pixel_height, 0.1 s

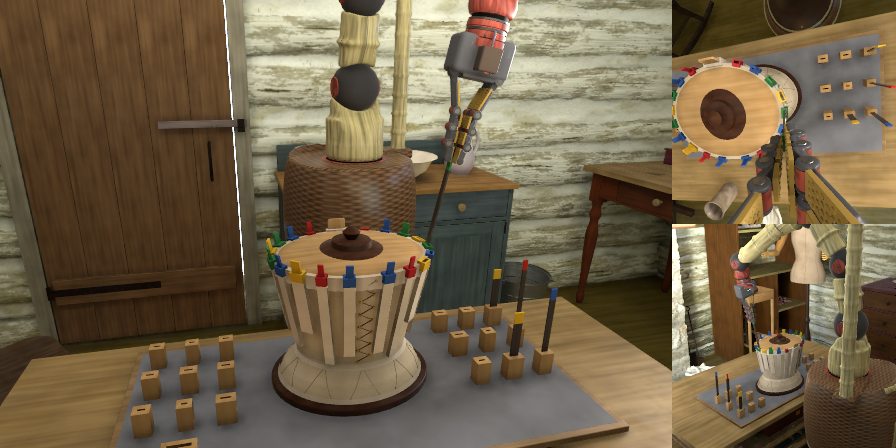R 194 127 764, -20 98 -3, 97 21 12, 2. Base. Camera 551, 0 32 95, 100 0 0

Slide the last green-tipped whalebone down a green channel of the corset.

R453154419500500500498 B500500500
